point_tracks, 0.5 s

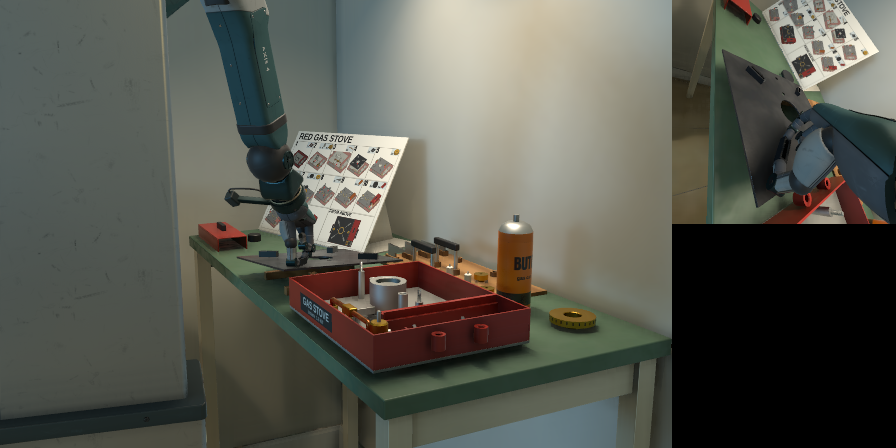R -65 78 1301, 9 99 14, 36 -17 92, 20, tips 15 23 106, 19 71 109, 6 45 63. Base. Camera 383, -1 -98 -19
0: (294.0, 201.2, 1.284)
1: (296.1, 267.2, 1.283)
2: (304.7, 262.5, 1.320)
3: (0.015, 0.023, 0.106)
4: (0.019, 0.071, 0.109)
5: (0.006, 0.045, 0.063)
base: (0.000, 0.000, 0.000)

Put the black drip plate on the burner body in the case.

0: (293.8, 137.7, 1.257)
1: (297.9, 204.4, 1.264)
2: (303.5, 202.4, 1.287)
3: (0.018, 0.042, 0.099)
4: (0.021, 0.050, 0.098)
5: (0.006, 0.045, 0.062)
